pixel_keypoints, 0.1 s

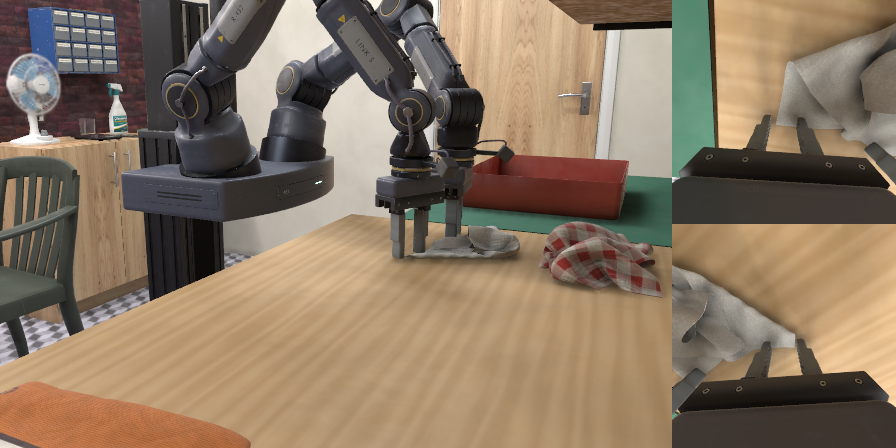R 120 40 1024, 0 97 23, -80 14 -59, 37. L 219 10 1157, 0 97 22, -35 21 -91, 37. Base. Camera 281, 0 -97 -22

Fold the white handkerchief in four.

R575430503580534496566540510 L618413499614511509617506490 B500500500
